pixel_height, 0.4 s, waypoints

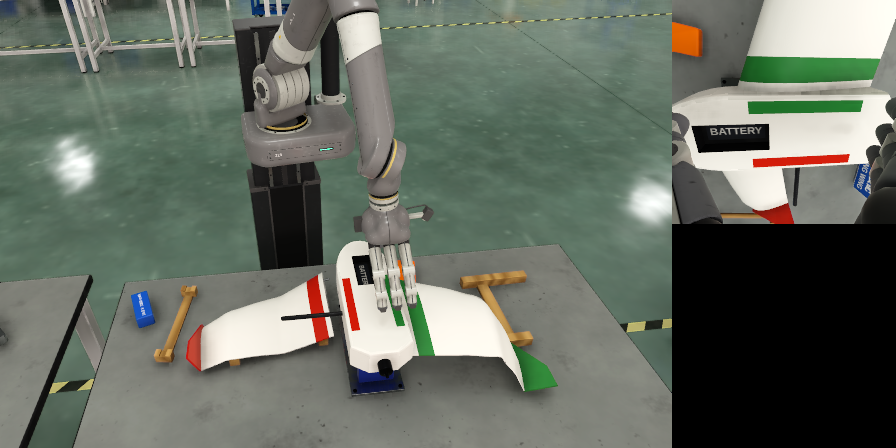R 104 754 845, 8 99 -8, 8 -9 -99, 152, tips 0 -112 162, 30 111 164, 0 111 164, -30 110 164. Base. Camera 981, -1 59 81, 100 2 0

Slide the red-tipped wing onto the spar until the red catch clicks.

R345265219497495502500t500500500i500500500m500500500r500500500 B500500500
